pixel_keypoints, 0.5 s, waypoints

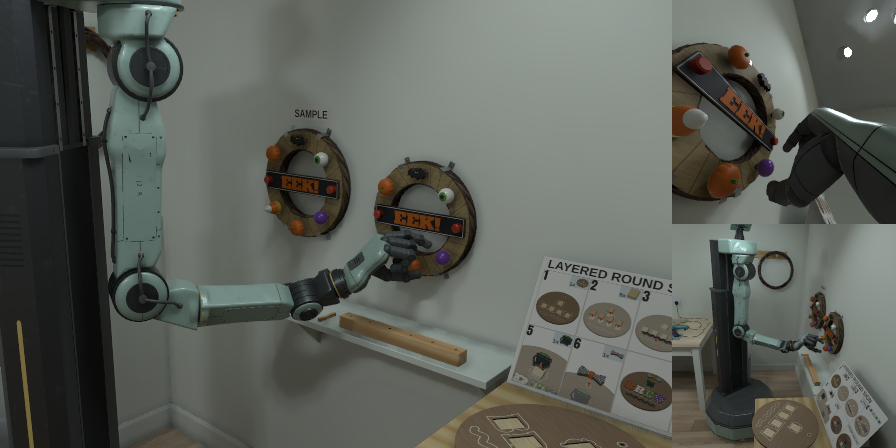R 178 77 1380, 96 14 25, 24 -87 -42, 34, tips 20 21 149, 20 96 150, 8 52 89, -14 48 80. Camera 566, 1 -98 -22

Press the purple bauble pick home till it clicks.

R535558502582583501589559504t500507499i500487499m500500500r500500499
